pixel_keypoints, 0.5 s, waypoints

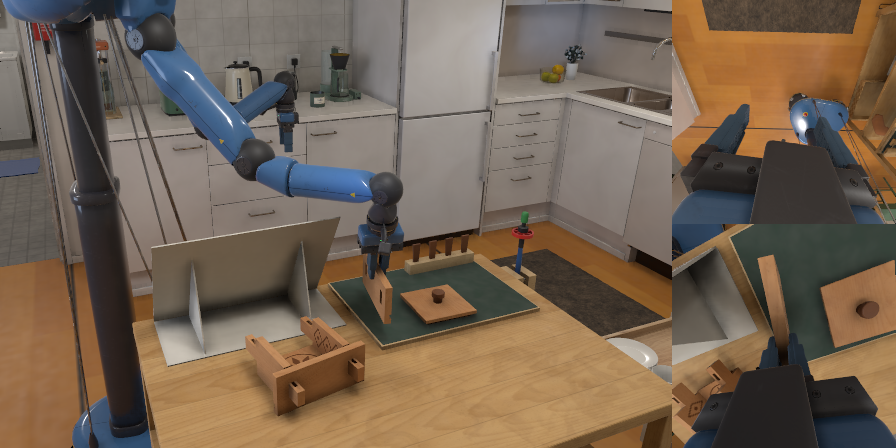R 95 110 1452, -5 82 57, 98 -7 19, 16. L -180 -286 2253, 0 92 39, 24 38 -89, 94. Base. Camera 809, 1 -92 -39

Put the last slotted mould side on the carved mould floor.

R544468482541533487550535478 L449332500 B500500500
